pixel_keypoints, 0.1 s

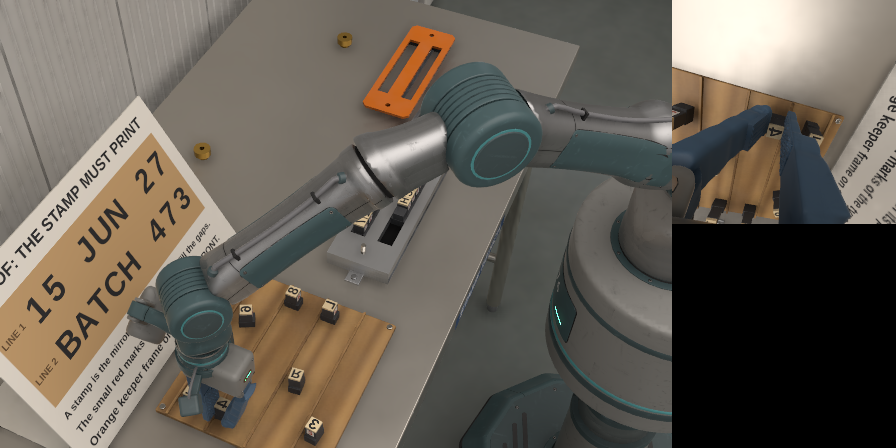R -163 248 1229, 0 65 76, -91 -32 27, 17. Base. Camera 1129, 0 -66 -76

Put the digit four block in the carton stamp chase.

R371676482391758484369744483 B500500500
